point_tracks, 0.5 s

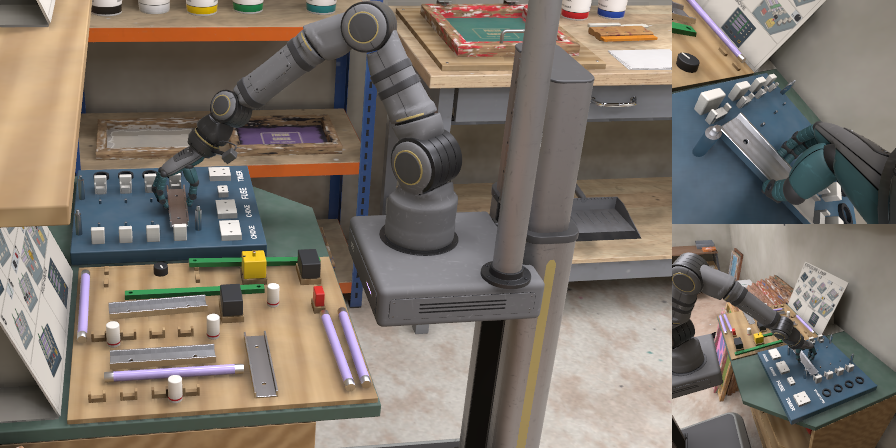R -312 -44 2036, -6 88 47, -98 4 -19, 31, tips 13 16 104, 17 60 105, 3 60 106. Base. Camera 969, 5 -89 -46
0: (175.0, 144.4, 1.979)
1: (189.1, 200.2, 2.040)
2: (162.7, 201.1, 2.031)
3: (0.013, 0.016, 0.104)
4: (0.017, 0.060, 0.105)
5: (0.003, 0.060, 0.106)
base: (0.000, 0.000, 0.000)

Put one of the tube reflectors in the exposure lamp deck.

0: (175.3, 149.8, 1.984)
1: (187.9, 205.1, 2.046)
2: (163.7, 205.9, 2.036)
4: (0.017, 0.059, 0.105)
5: (0.003, 0.059, 0.106)
